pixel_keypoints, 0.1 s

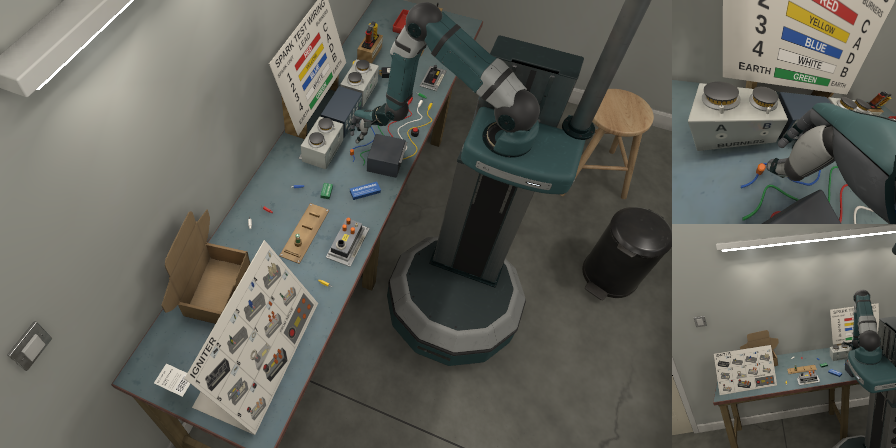R 68 -308 2079, -30 66 69, -45 -73 51, 12, tips 15 28 125, 15 66 125, 6 43 74. Base. Camera 1614, 0 -57 -82

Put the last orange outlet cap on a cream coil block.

R530329502520375500515363503t500500500i500500500m500500500
